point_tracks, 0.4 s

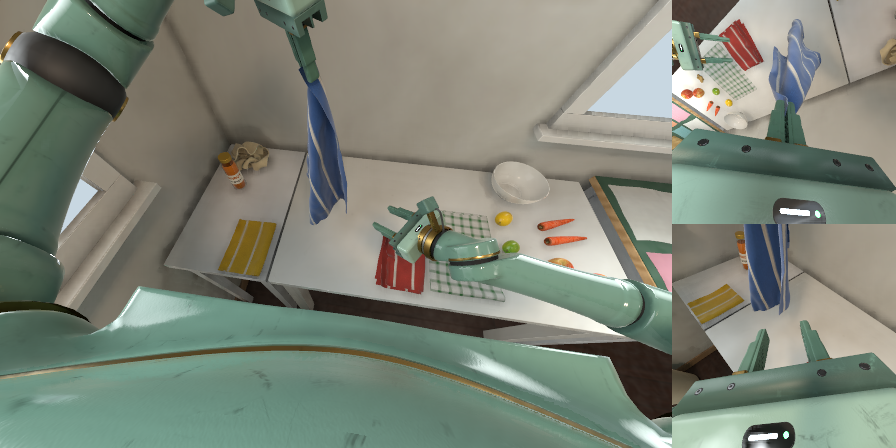R 119 -12 534, -51 -34 79, 68 -72 14, 44. L -44 -255 373, 22 40 89, -60 -67 45, 2. Base. Head 8 60. Camera 746, 0 -50 -87
0: (426.9, 237.2, 0.439)
1: (375.9, 227.5, 0.529)
2: (393.5, 208.2, 0.538)
10: (275.3, -31.5, 0.267)
11: (305.0, 67.7, 0.378)
12: (312.2, 72.5, 0.368)
base: (0.000, 0.000, 0.000)
head: (0.140, 1.046)

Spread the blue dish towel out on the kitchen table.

0: (420.9, 234.6, 0.445)
1: (374.5, 229.0, 0.544)
2: (387.9, 206.0, 0.543)
10: (275.2, -31.7, 0.266)
11: (305.4, 67.9, 0.377)
12: (311.9, 72.2, 0.368)
